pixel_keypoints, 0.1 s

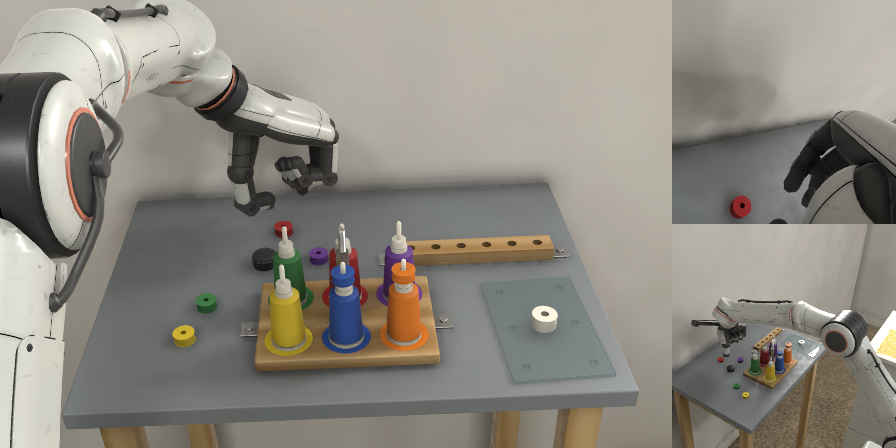R -62 -27 1060, 7 83 55, 80 -37 47, 17, tips 24 39 154, 24 94 156, 9 61 105, -14 57 94, -30 56 85. Camera 627, -5 -83 -55

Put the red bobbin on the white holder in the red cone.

R439363532438489533459475530t500500500i500499500m500500500r500500500l500500499
